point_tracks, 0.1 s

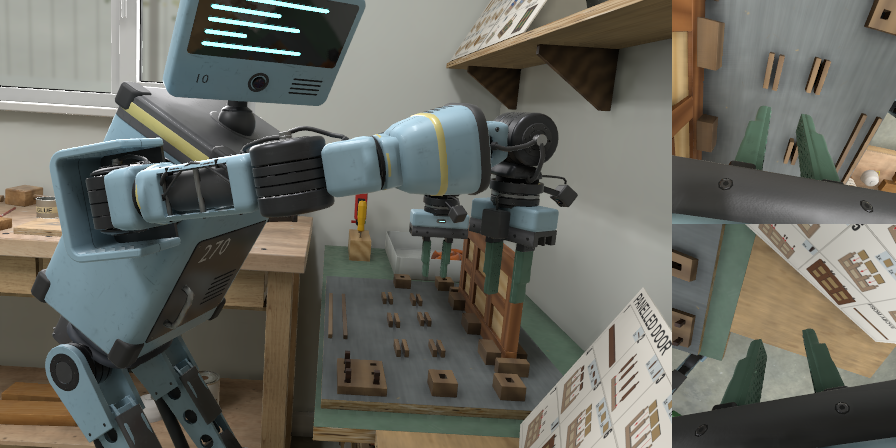R 233 91 859, -6 98 18, 57 18 -80, 35. L 200 95 1260, -6 98 19, -100 -6 -2, 26. Base. Camera 504, 6 -98 -18
0: (513.3, 202.9, 0.838)
1: (488.0, 283.3, 0.881)
2: (519.5, 294.0, 0.837)
10: (438.9, 211.4, 1.238)
11: (422.3, 268.9, 1.260)
12: (444.6, 270.2, 1.261)
base: (0.000, 0.000, 0.000)

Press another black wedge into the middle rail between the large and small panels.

0: (513.3, 202.8, 0.837)
1: (488.0, 283.2, 0.881)
2: (519.4, 293.9, 0.837)
10: (428.6, 223.0, 1.198)
11: (411.6, 282.2, 1.220)
12: (434.7, 283.5, 1.221)
